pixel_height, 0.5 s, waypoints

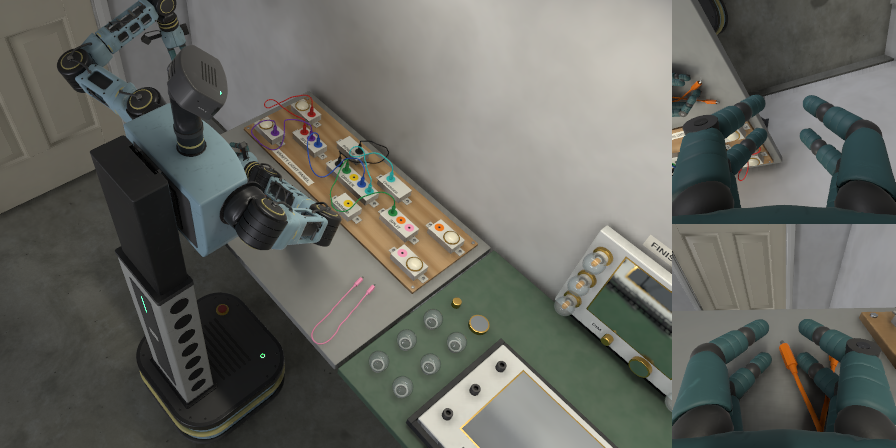R -242 1472 1419, -62 26 74, 77 0 64, 26, tips 19 -21 131, 19 21 131, -19 21 131, -19 -21 131. L -396 1272 1613, 13 99 5, -38 0 92, 33, tips 19 25 131, 19 -25 131, -19 -25 131, -19 24 131. Base. Camera 1500, 6 79 61, 100 -7 0

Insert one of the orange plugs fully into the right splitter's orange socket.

R227153028501485500499i500500500m500500500r500500500 L180060229500500500500i500500500r500500500 B500500500
